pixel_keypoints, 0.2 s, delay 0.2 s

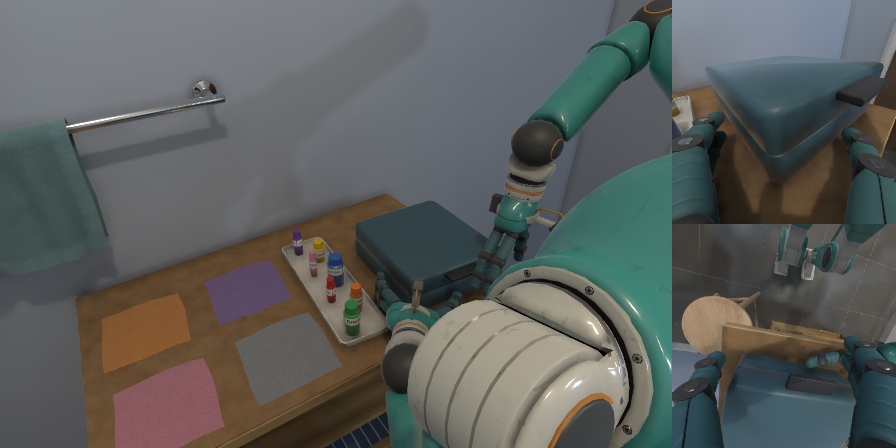R 299 81 784, -5 88 48, -70 31 -65, 126, tips 0 -75 145, 12 73 146, -12 74 146. L 155 126 828, 23 -34 91, 97 17 -18, 126, tips 0 74 145, 12 -73 147, -12 -73 147. Camera 593, -5 -84 -54

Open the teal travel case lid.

R691470521684542515657580509t500500500i500501500m500501500 L577649495618605497544589496t500493502i500505502m500505502
